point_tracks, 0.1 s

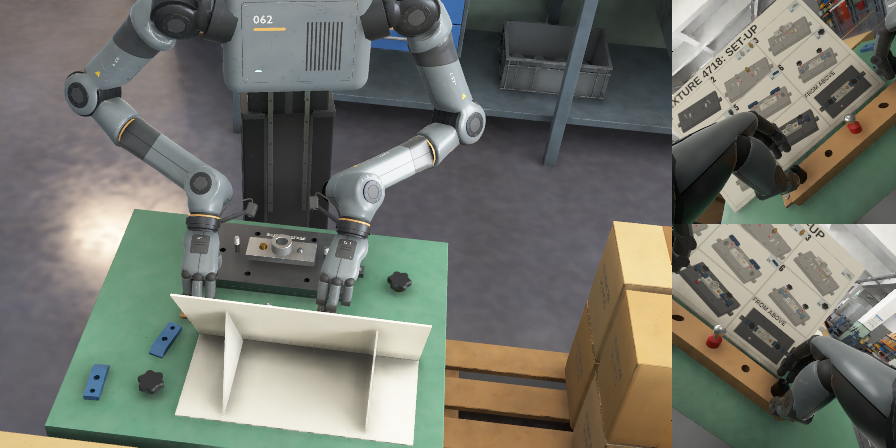R -247 148 1780, -5 87 50, -6 49 -87, 32, tips 17 23 124, 26 71 125, 6 71 125, -13 40 66. L -10 152 1748, -10 86 50, 21 -47 86, 32, tips 17 -23 124, 26 -71 125, 6 -71 125, -13 -40 67. Base. Camera 1350, 5 -74 -67
0: (205.4, 247.0, 1.720)
1: (208.9, 292.7, 1.802)
2: (204.1, 308.0, 1.757)
3: (0.017, 0.023, 0.124)
4: (0.026, 0.071, 0.125)
5: (0.006, 0.071, 0.125)
6: (-0.013, 0.040, 0.066)
10: (335.7, 249.7, 1.688)
11: (332.5, 296.1, 1.770)
12: (326.5, 311.1, 1.726)
13: (0.017, -0.023, 0.124)
14: (0.026, -0.071, 0.125)
15: (0.006, -0.071, 0.125)
16: (-0.013, -0.040, 0.067)
base: (0.000, 0.000, 0.000)

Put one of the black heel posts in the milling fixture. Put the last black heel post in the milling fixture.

3: (0.017, 0.022, 0.124)
10: (336.1, 253.1, 1.694)
11: (333.0, 299.2, 1.776)
12: (327.0, 314.2, 1.731)
13: (0.017, -0.022, 0.124)
14: (0.025, -0.071, 0.125)
